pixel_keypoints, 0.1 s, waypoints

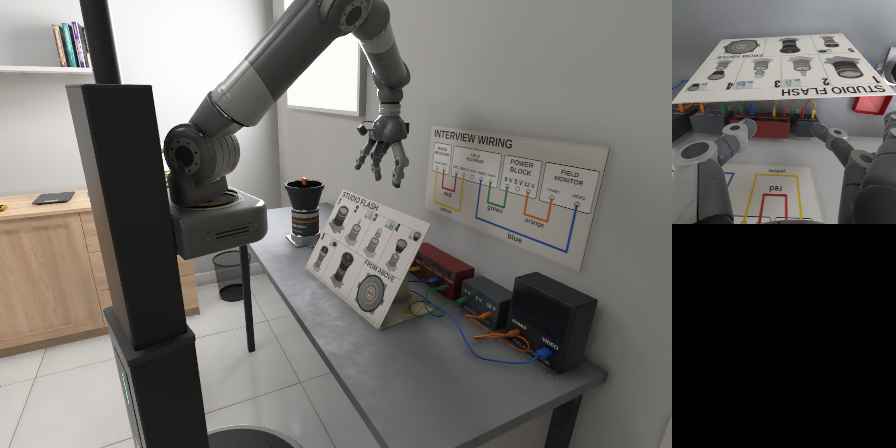R 150 -140 1117, 0 95 32, -43 -29 85, 75, tips 0 -50 175, 30 125 156, 0 48 178, -30 125 156. Base. Camera 579, 1 -94 -33

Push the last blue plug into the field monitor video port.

R548363493555429496539422490t500500500i500500500m500500500r500500500 B500500501
